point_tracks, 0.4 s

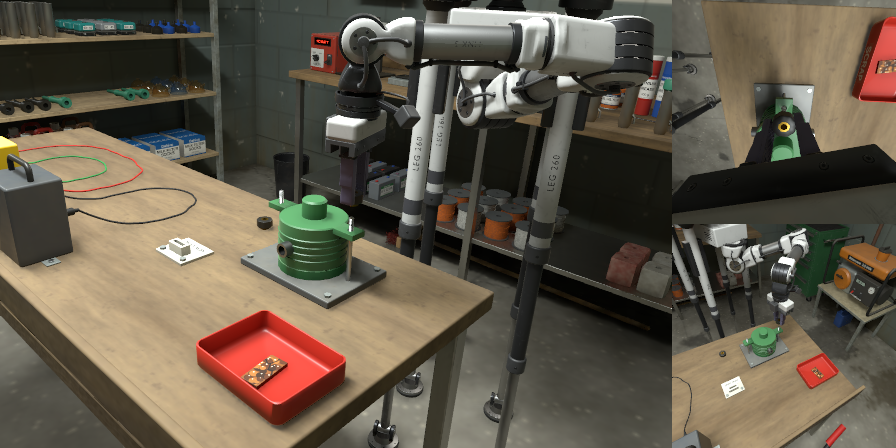R 26 -48 837, -5 91 40, -45 34 -82, 29. Base. Camera 455, 5 -92 -40
0: (357.3, 113.8, 0.789)
1: (358.9, 187.4, 0.857)
2: (345.3, 196.7, 0.817)
base: (0.000, 0.000, 0.000)

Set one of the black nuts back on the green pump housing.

0: (354.7, 129.9, 0.799)
1: (356.1, 202.5, 0.863)
2: (345.3, 210.4, 0.831)
